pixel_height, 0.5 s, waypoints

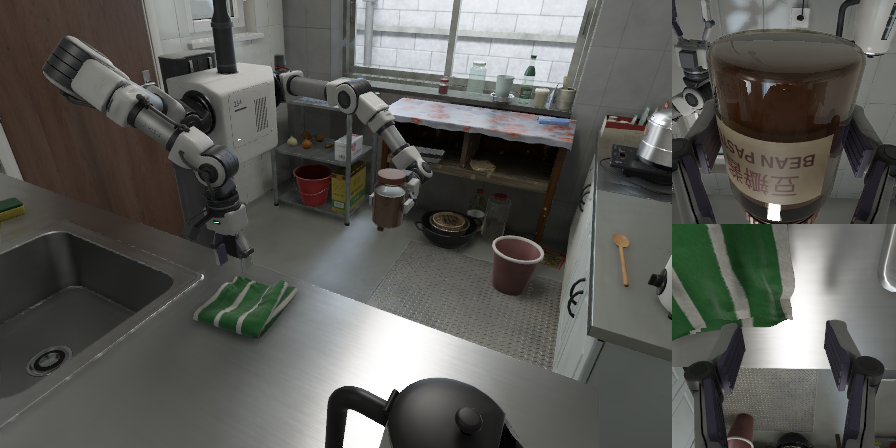R -215 527 744, 5 100 -4, -87 6 48, 60. L 137 494 957, -49 0 -87, 87 0 -49, 80. Camera 582, 0 50 87, 100 -1 0

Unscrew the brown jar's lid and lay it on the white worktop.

R234257064502500502500 L387203090500500500490
